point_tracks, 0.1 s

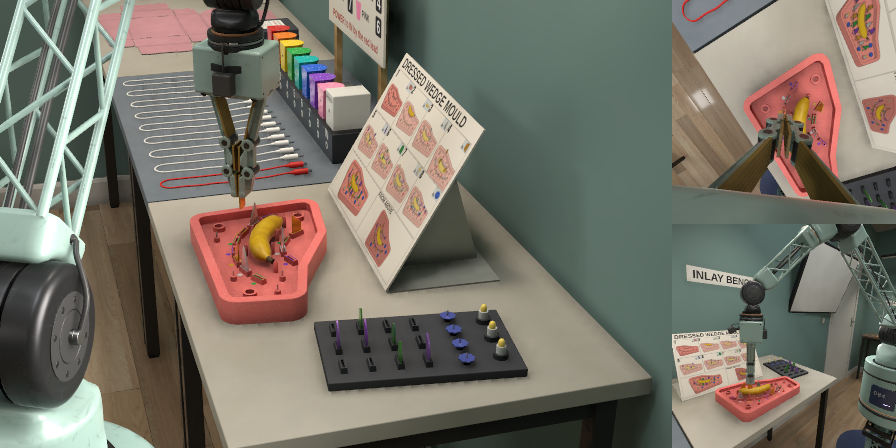R -159 -69 1877, 0 91 42, 94 14 -31, 1. Base. Camera 1653, 0 -91 -42
0: (237.7, 113.8, 1.826)
1: (234.7, 180.9, 1.880)
2: (246.1, 182.5, 1.874)
base: (0.000, 0.000, 0.000)

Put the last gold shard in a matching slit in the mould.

0: (237.9, 118.4, 1.830)
1: (235.1, 185.3, 1.883)
2: (246.0, 186.9, 1.877)
